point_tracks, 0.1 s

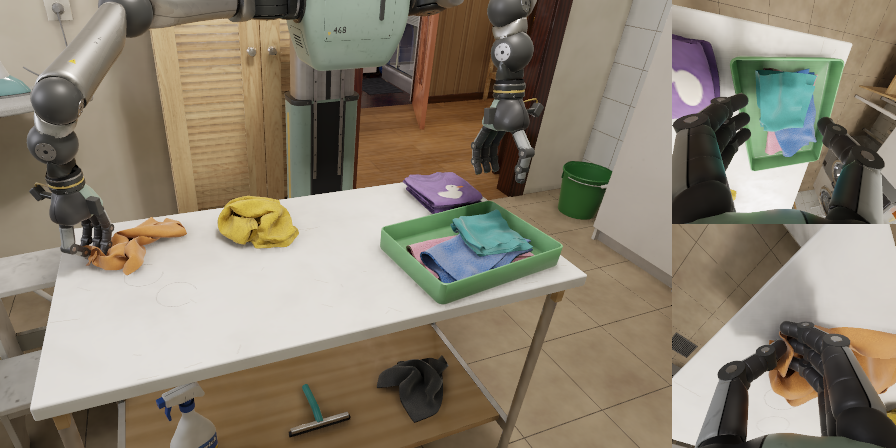R -489 54 954, -2 83 56, 28 -54 80, 0, tips 0 -5 142, 23 5 145, 0 12 146, -23 5 145. L 349 -112 1004, 5 94 34, 40 30 -87, 79, tips 0 49 145, 23 -48 146, 0 -48 146, -23 -48 146. Base. Camera 1374, 3 -86 -51
0: (71.3, 198.6, 0.886)
1: (85.1, 253.3, 0.946)
2: (92.0, 247.4, 0.962)
3: (0.000, -0.005, 0.142)
4: (0.023, 0.005, 0.145)
5: (0.000, 0.012, 0.146)
6: (-0.023, 0.005, 0.145)
10: (506.4, 110.6, 0.963)
11: (519.5, 174.1, 0.961)
12: (485.9, 164.6, 1.047)
13: (0.000, 0.049, 0.145)
14: (0.023, -0.048, 0.146)
15: (0.000, -0.048, 0.146)
16: (-0.023, -0.048, 0.146)
base: (0.000, 0.000, 0.000)

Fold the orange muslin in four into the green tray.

0: (70.6, 192.7, 0.882)
1: (84.0, 248.5, 0.940)
2: (91.0, 242.9, 0.956)
3: (0.000, 0.000, 0.139)
5: (0.000, 0.005, 0.144)
6: (-0.023, 0.005, 0.144)
10: (506.4, 110.6, 0.963)
11: (519.6, 174.0, 0.961)
12: (485.9, 164.6, 1.047)
13: (0.000, 0.050, 0.145)
